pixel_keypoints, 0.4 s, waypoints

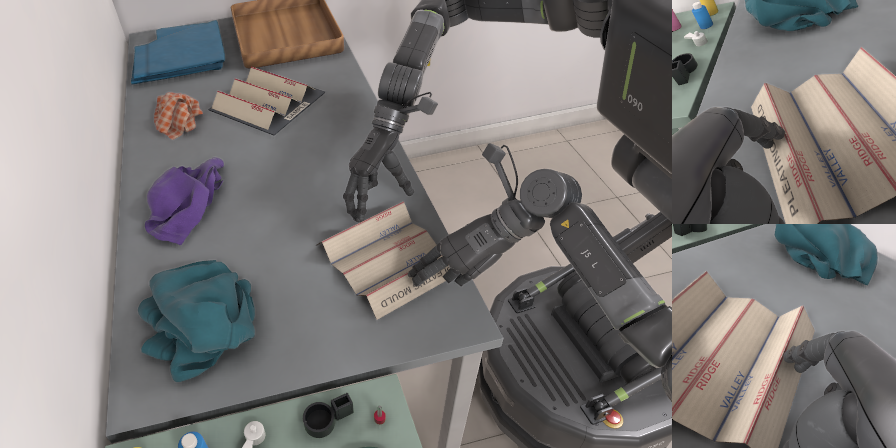R 92 -41 1064, 28 87 40, -85 42 -33, 96, tips 15 -12 123, 23 107 124, 6 106 125, -10 40 66, -21 39 60. L 185 64 954, -15 39 91, 85 -41 32, 96, tips 15 12 123, 23 -107 124, 6 -107 125, -10 -40 66, -22 -39 59. Base. Camera 1505, -6 -70 -71

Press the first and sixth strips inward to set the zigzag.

R533387499573455499524492500t500500500i500498501m500500500r500500500l500500500 L628514509629532508576575509t500500500i501501501r500500500l500500500 B500500500
